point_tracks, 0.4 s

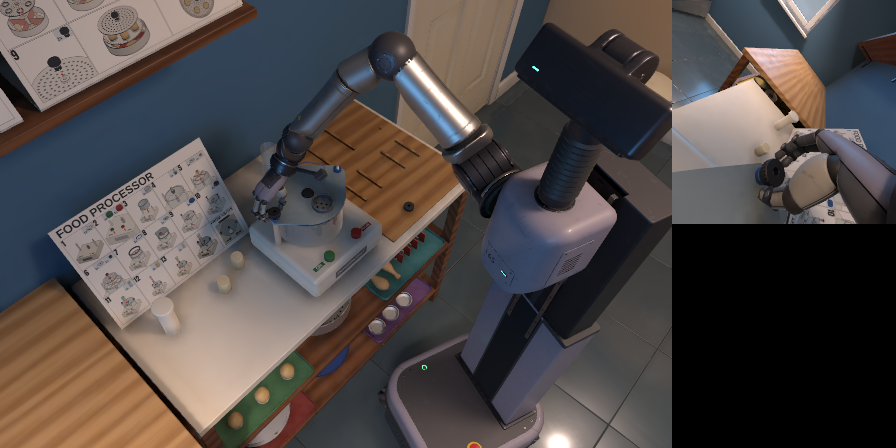R -152 -29 1326, -2 60 80, -75 52 -40, 35, tips 13 15 105, 20 63 105, 6 63 105, -8 34 55. Base. Camera 1257, 0 -61 -80
0: (267.2, 177.3, 1.230)
1: (280.4, 205.0, 1.337)
2: (262.0, 216.7, 1.315)
3: (0.013, 0.015, 0.105)
4: (0.020, 0.063, 0.105)
5: (0.006, 0.063, 0.105)
6: (-0.008, 0.034, 0.055)
base: (0.000, 0.000, 0.000)

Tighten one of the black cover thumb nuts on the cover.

0: (268.5, 177.2, 1.231)
1: (271.7, 202.1, 1.342)
2: (274.3, 219.8, 1.310)
4: (0.020, 0.062, 0.105)
5: (0.006, 0.062, 0.105)
